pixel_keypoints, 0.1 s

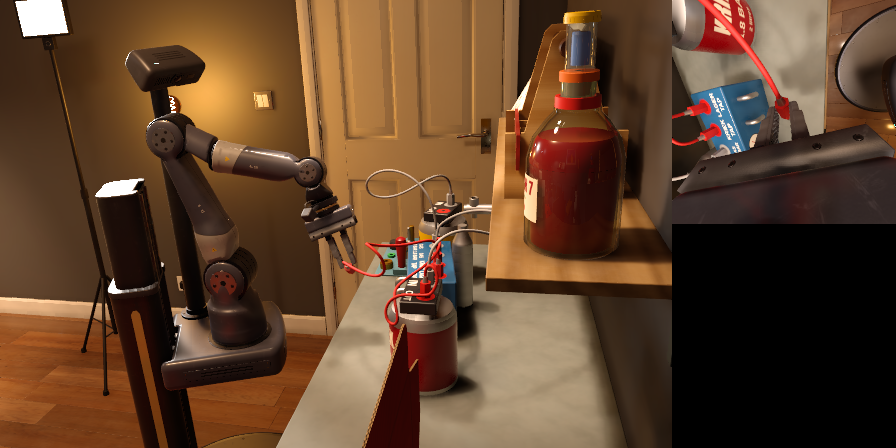R 25 86 1396, 38 92 7, -91 36 19, 18. Base. Camera 733, -8 -94 -34

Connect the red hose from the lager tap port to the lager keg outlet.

R488480525511546519505551515 B500500500
